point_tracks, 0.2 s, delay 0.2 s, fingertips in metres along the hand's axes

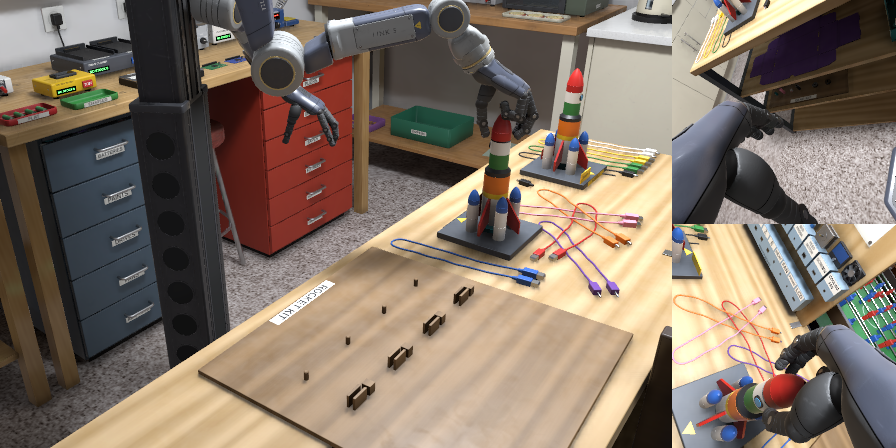R 304 -172 1240, 1 89 45, 100 0 -2, 42, tips 15 18 124, 23 76 126, 6 75 125, -10 40 66, -22 40 58. L -66 -208 1676, 1 89 45, -99 -6 13, 96, tips 15 12 123, 21 -106 124, 4 -106 125, -13 -107 122, -28 -104 102. Base. Camera 1428, -1 -89 -45
0: (507.7, 63.9, 1.186)
1: (483.7, 129.4, 1.241)
2: (517.9, 129.3, 1.239)
3 thumb: (0.015, 0.018, 0.124)
4 index: (0.023, 0.076, 0.126)
5 middle: (0.006, 0.075, 0.125)
6 ring: (-0.010, 0.040, 0.066)
7 little: (-0.022, 0.040, 0.058)
10: (306.9, 91.8, 1.622)
11: (285.3, 138.3, 1.684)
12: (331.4, 140.2, 1.669)
13 thumb: (0.015, 0.012, 0.123)
14 index: (0.021, -0.106, 0.124)
15 middle: (0.004, -0.106, 0.125)
16 ring: (-0.013, -0.107, 0.122)
17 little: (-0.028, -0.104, 0.102)
base: (0.000, 0.000, 0.000)

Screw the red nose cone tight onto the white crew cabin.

0: (508.2, 64.2, 1.185)
1: (491.1, 133.5, 1.220)
2: (510.5, 125.7, 1.259)
3 thumb: (0.015, 0.019, 0.124)
4 index: (0.024, 0.075, 0.126)
5 middle: (0.007, 0.075, 0.125)
6 ring: (-0.010, 0.040, 0.065)
7 little: (-0.021, 0.039, 0.060)
10: (306.9, 91.9, 1.622)
11: (285.4, 138.3, 1.684)
12: (331.5, 140.2, 1.669)
